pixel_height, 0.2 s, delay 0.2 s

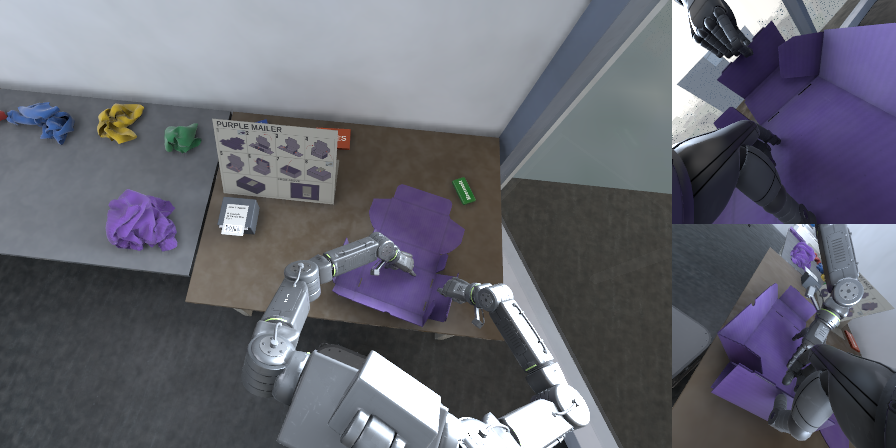R 354 1268 227, 10 99 -3, -86 10 51, 7, tips 14 26 90, 15 53 92, 5 37 56, -8 35 49, -18 34 45. L 217 1364 338, -1 100 1, -96 -2 28, 62, tips 13 11 102, 13 -91 103, 5 -37 62, -8 -34 56, -18 -33 50. Base. Camera 1374, -1 94 35, 100 1 0

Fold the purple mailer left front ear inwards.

R449294123500500502505t500498501i500503500m500500505r500499506l500500503 L399269034499495500493t495494501i504498499m500500500l500500499
